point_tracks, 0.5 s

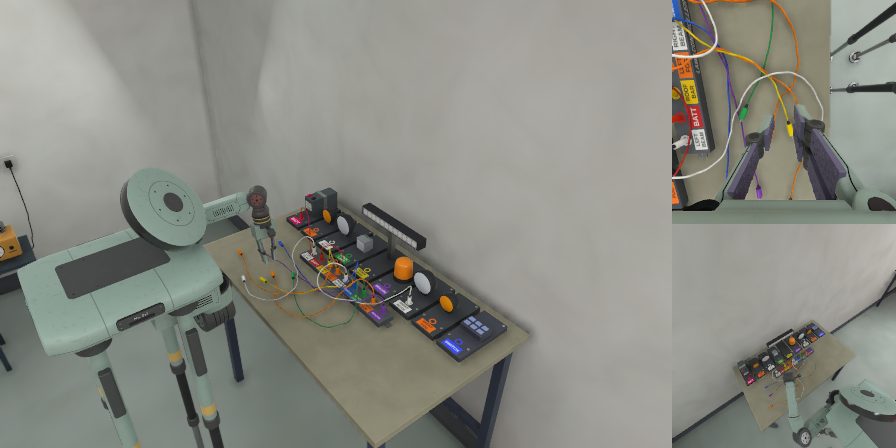R -252 125 1928, 12 90 41, -85 31 -43, 24. Base. Camera 1301, -1 -84 -55
0: (262.7, 227.5, 1.878)
1: (273.6, 254.1, 1.937)
2: (262.9, 258.1, 1.918)
base: (0.000, 0.000, 0.000)

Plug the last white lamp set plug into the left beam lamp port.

0: (242.1, 238.3, 1.917)
1: (251.4, 262.8, 1.987)
2: (240.0, 265.2, 1.975)
